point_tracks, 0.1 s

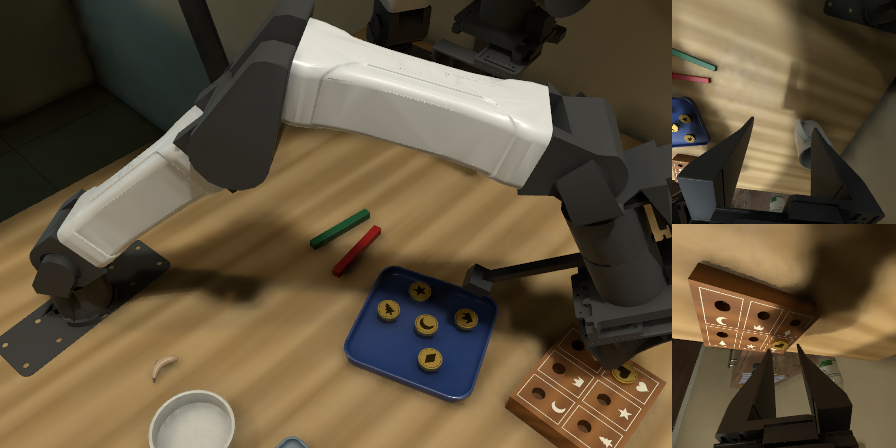R 263 120 616, 50 66 55, 16 -70 69, 33. L 151 -185 771, 1 66 75, 63 -59 51, 75. Camera 582, 0 -69 -72
0: (567.6, 269.1, 0.549)
1: (608.3, 369.0, 0.598)
2: (600.9, 323.6, 0.634)
10: (473.8, -21.5, 0.681)
11: (478.9, 54.4, 0.795)
12: (437.3, 90.6, 0.747)

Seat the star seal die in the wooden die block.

0: (524.2, 247.3, 0.558)
1: (566.3, 346.3, 0.609)
2: (559.7, 302.7, 0.646)
10: (473.8, -21.5, 0.681)
11: (478.9, 54.6, 0.795)
12: (437.3, 90.7, 0.747)
